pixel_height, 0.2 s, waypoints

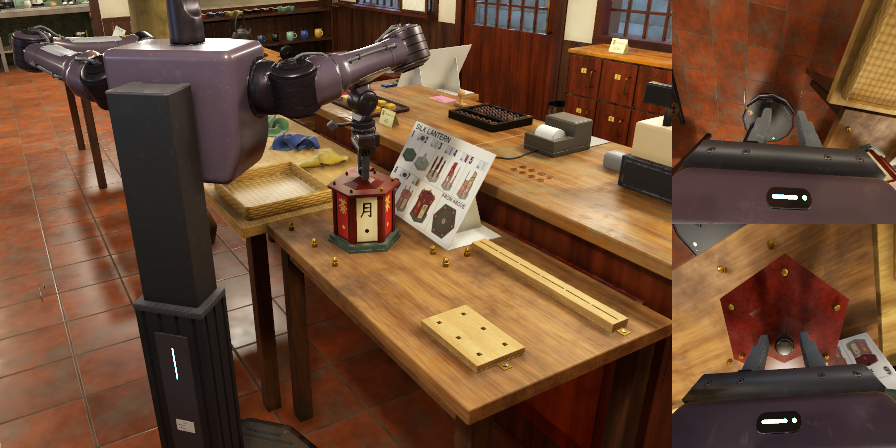R 58 614 1707, 0 100 0, -17 0 99, 44. L -536 531 1774, 1 100 0, 83 0 56, 36. Base. Camera 826, -1 41 91, 100 4 0

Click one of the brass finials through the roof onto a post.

R363168224500500500500 L159144295500500500500 B500500500
